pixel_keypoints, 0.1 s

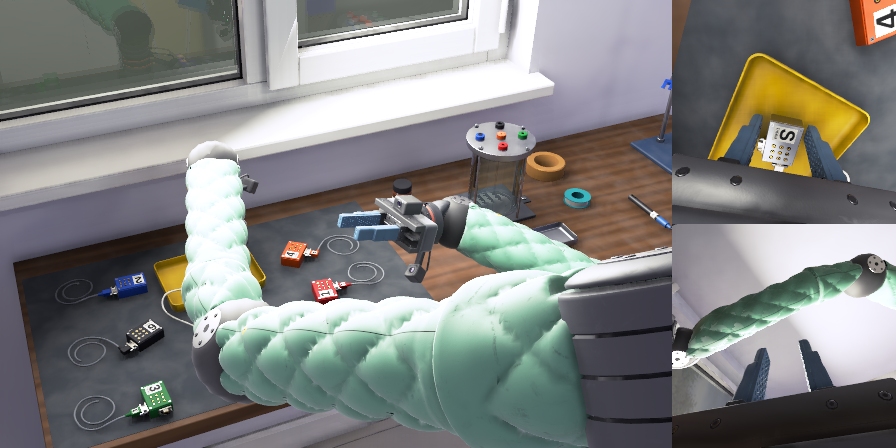R 28 5 1295, -83 4 -56, 53 42 -74, 36. L -202 78 1507, -1 82 57, 65 44 -62, 50. Camera 951, 0 -82 -58

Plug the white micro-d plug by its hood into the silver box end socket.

R577499500 L381479499398577498374547500
